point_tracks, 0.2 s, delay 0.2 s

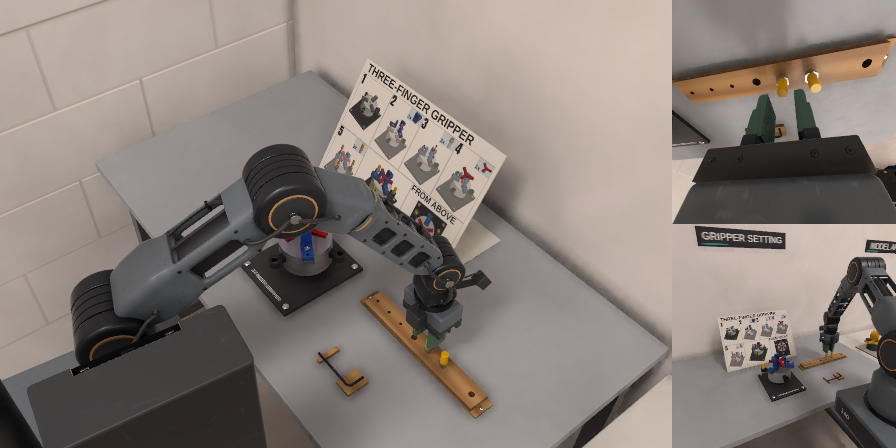R 168 196 1313, 1 70 72, 60 56 -56, 26. Base. Camera 1162, -1 -70 -72
0: (433.6, 289.6, 1.227)
1: (419.5, 323.4, 1.326)
2: (436.9, 340.1, 1.300)
base: (0.000, 0.000, 0.000)

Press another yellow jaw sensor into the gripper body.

0: (432.9, 291.9, 1.233)
1: (418.9, 325.3, 1.332)
2: (436.2, 342.0, 1.306)
